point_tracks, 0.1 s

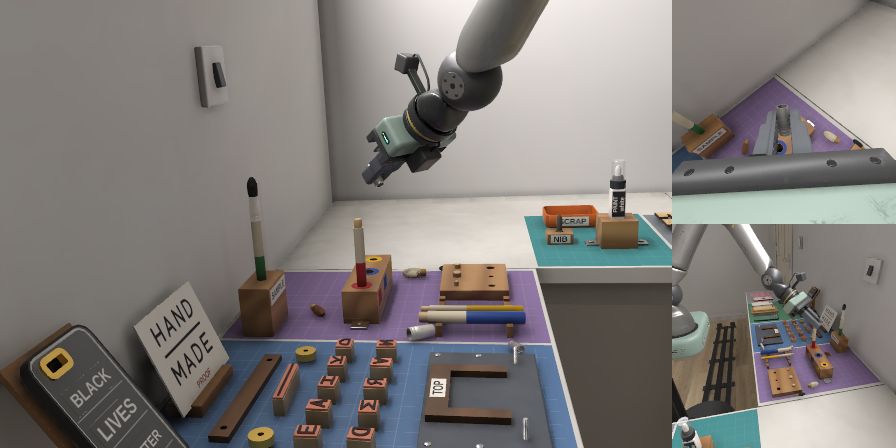R 59 -74 995, -46 46 76, 78 -20 59, 13. Base. Camera 374, -7 -97 -25
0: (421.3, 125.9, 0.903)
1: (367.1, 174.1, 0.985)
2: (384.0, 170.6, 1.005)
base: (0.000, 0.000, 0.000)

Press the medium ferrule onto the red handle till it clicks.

0: (432.9, 126.6, 0.895)
1: (365.7, 166.5, 0.967)
2: (374.2, 164.1, 0.982)
